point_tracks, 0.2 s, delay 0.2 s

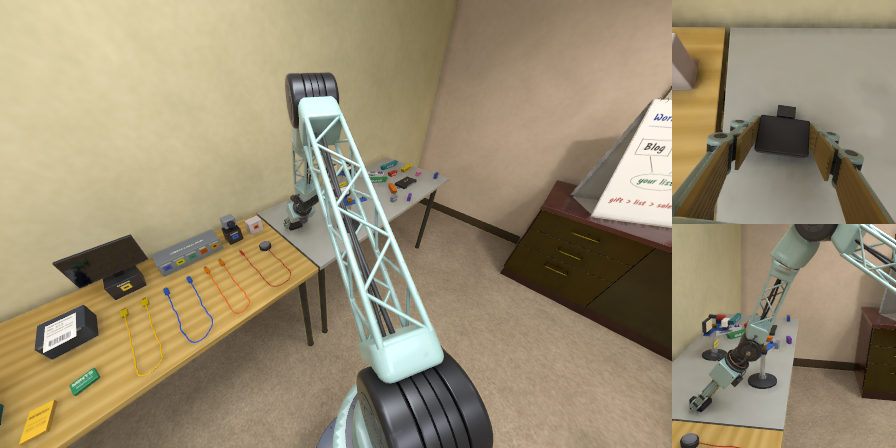R -238 -7 1291, -31 30 90, 86 -31 40, 74. Camera 812, 0 -79 -61
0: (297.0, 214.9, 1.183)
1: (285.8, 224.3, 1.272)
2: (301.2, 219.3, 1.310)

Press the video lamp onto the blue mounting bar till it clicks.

0: (297.0, 213.8, 1.178)
1: (286.5, 223.2, 1.269)
2: (300.5, 218.7, 1.303)
